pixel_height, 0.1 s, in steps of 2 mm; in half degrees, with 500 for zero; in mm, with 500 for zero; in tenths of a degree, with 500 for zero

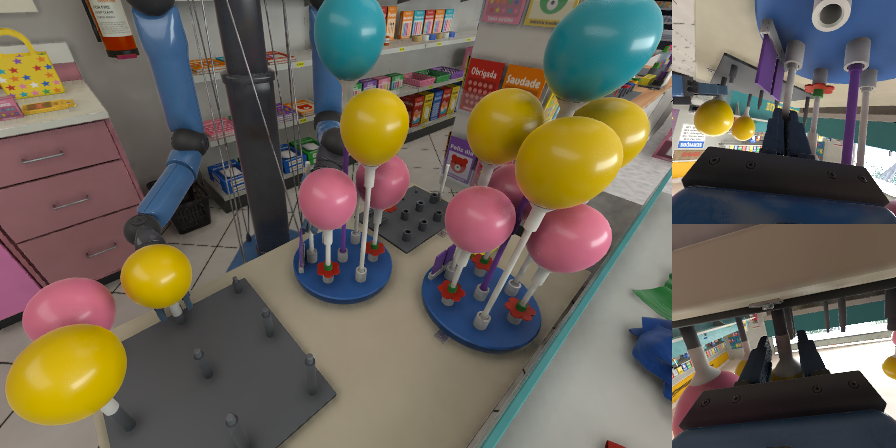R -310 499 368, 58 22 -78, 80 0 60, 37. L -52 427 535, -25 55 -80, 95 1 -30, 9. Base. Camera 1314, 1 62 79, 100 -1 0

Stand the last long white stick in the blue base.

R174306408500500500500 L310226442501500500492 B500500500
